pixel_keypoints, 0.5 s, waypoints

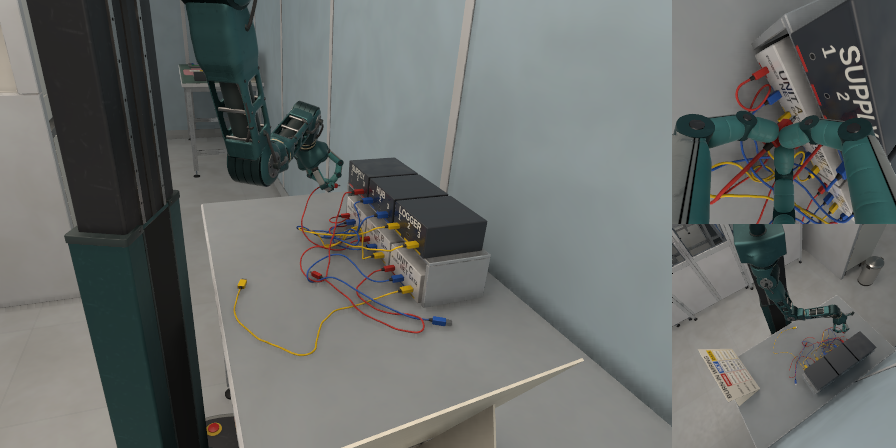R -7 -113 1301, 52 65 55, 72 2 -69, 6, tips 0 -15 136, 4 2 135, -14 8 136. Base. Camera 596, 3 -90 -42

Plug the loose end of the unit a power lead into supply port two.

R486396509506442505511442509t500509492i501501501m509490490 B500500500
